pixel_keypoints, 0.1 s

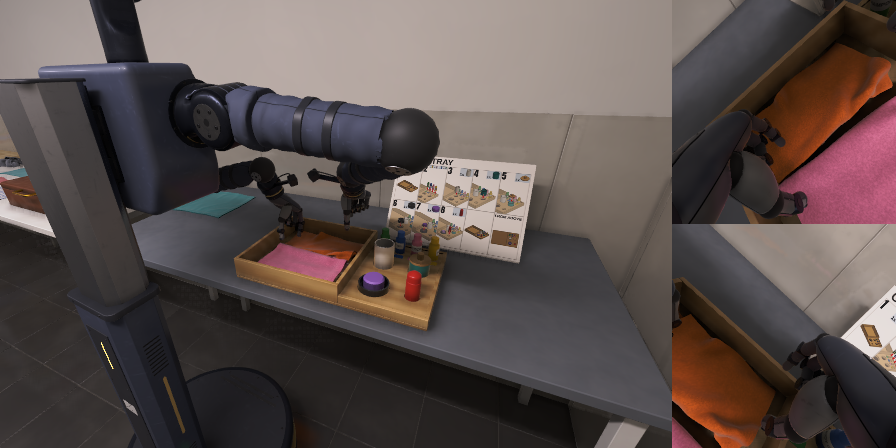R 40 -14 964, -2 85 52, 21 -51 84, 39, tips 15 9 124, 15 85 125, 6 43 74, -10 40 66, -21 39 60. L -142 32 1007, -3 99 13, -58 9 -81, 41, tips 15 -8 124, 15 -85 125, 6 -44 74, -10 -41 66, -22 -39 60. Base. Camera 534, -2 -90 -43

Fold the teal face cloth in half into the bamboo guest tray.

R514436503511500497514483505t500499500i500500500m500500500r500500500l500500500 L453447501448505510459502502t500496500i500505500m500500499r500500499l501500499 B500500500
